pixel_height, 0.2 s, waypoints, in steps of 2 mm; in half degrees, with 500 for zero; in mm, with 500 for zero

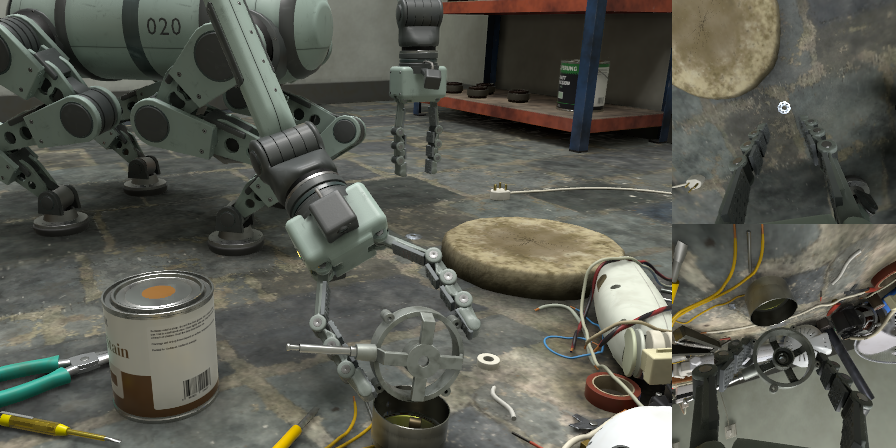R 69 265 468, 48 57 -67, 86 -44 25, 90. L 139 229 1056, 2 100 -5, -93 0 -37, 46. Camera 361, 0 31 95, 100 -1 0

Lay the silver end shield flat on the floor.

R415347051503503497491 L415162066
